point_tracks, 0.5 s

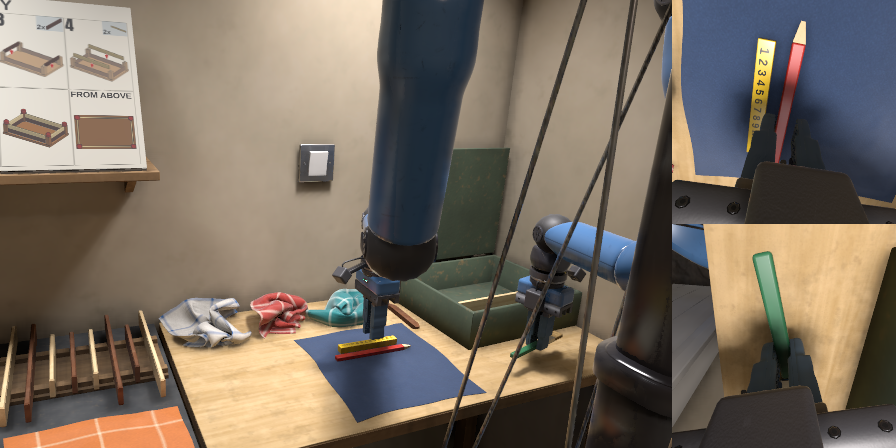R 403 233 1136, -5 96 26, -64 -23 73, 13. L 75 211 1131, -5 96 27, 41 26 -87, 18. Base. Camera 549, 5 -96 -26
0: (545.4, 283.6, 1.104)
1: (543.9, 342.9, 1.124)
2: (529.0, 336.6, 1.148)
10: (376.8, 272.2, 1.099)
11: (377.0, 332.9, 1.114)
12: (368.1, 324.8, 1.147)
base: (0.000, 0.000, 0.000)

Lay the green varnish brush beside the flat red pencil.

0: (512.7, 273.1, 1.066)
1: (508.3, 333.5, 1.090)
2: (499.9, 329.5, 1.106)
10: (345.1, 254.9, 1.058)
11: (345.7, 318.2, 1.073)
12: (337.3, 310.3, 1.106)
